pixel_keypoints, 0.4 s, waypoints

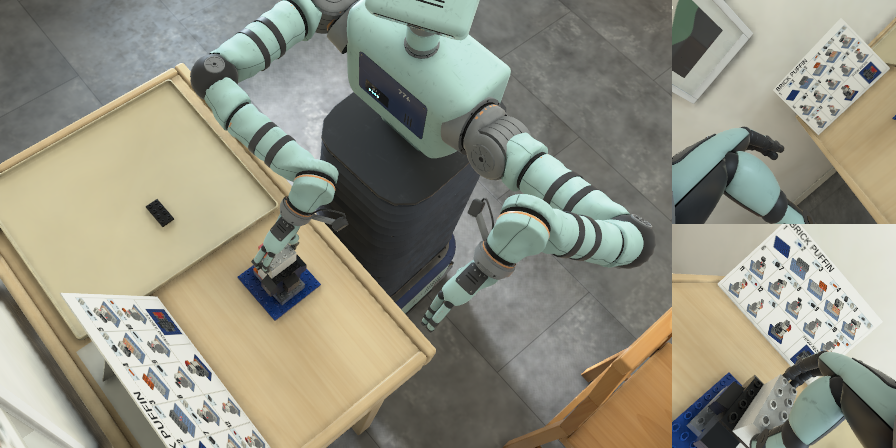R -114 66 1460, -6 45 89, -75 56 -34, 60, tips 13 3 104, 18 75 105, 4 75 105. L 183 129 1189, -7 44 89, 72 -60 35, 81, tips 13 10 103, 18 -89 104, 3 -90 105. Base. Camera 2324, 7 -45 -89

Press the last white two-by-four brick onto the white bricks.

R442505494460526496425565494t500494500i500506500m500506500 L627575500 B500500500
